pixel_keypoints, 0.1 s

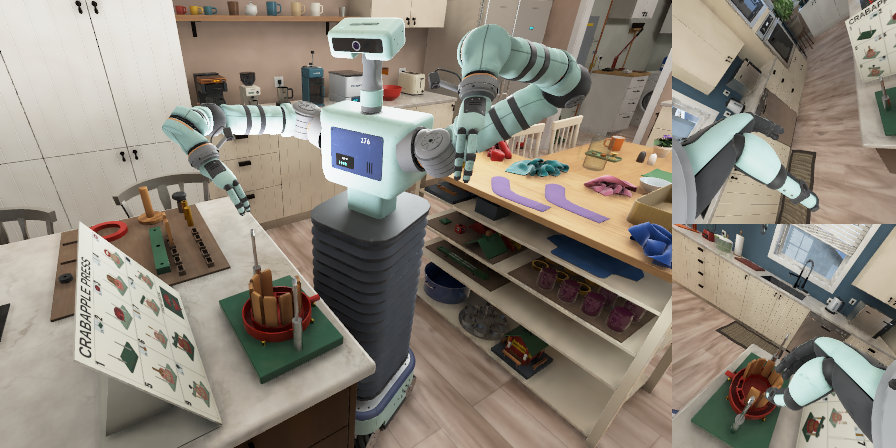R -208 -40 805, 30 76 58, 51 39 -77, 22, tips 13 22 104, 18 57 105, 3 57 105. L 218 -104 640, -1 87 49, 24 -48 84, 81, tips 13 10 103, 18 -89 104, 3 -90 105. Base. Camera 644, 1 -87 -49

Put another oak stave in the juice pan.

R366392544391456539392469531t500500500i500500500m500500500 L634303502 B500500500
